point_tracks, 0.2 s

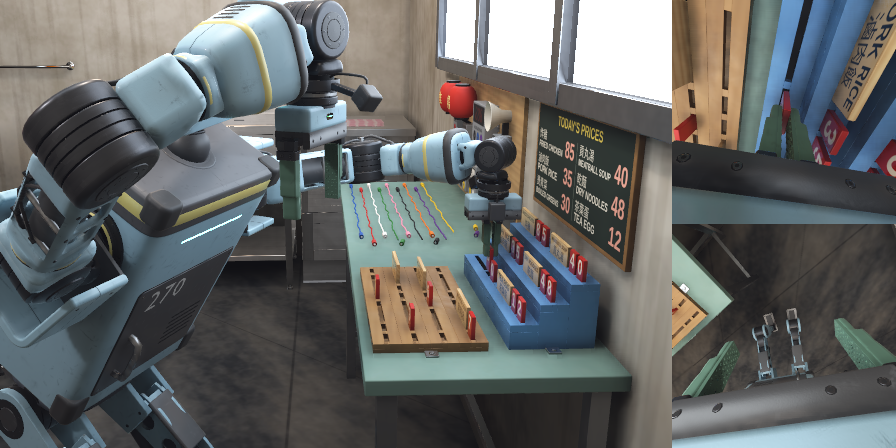R -29 -33 892, 1 96 27, -41 25 -88, 110. L 332 57 1490, 1 96 27, 100 -2 2, 7. Base. Camera 541, -1 -96 -27
0: (310.8, 103.4, 0.859)
1: (333.1, 187.4, 0.949)
2: (289.0, 209.4, 0.834)
10: (492.2, 195.0, 1.458)
11: (495.7, 249.3, 1.491)
12: (483.2, 249.5, 1.490)
base: (0.000, 0.000, 0.000)

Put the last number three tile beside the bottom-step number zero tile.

10: (491.9, 197.8, 1.460)
11: (493.9, 251.9, 1.492)
12: (484.6, 252.1, 1.492)
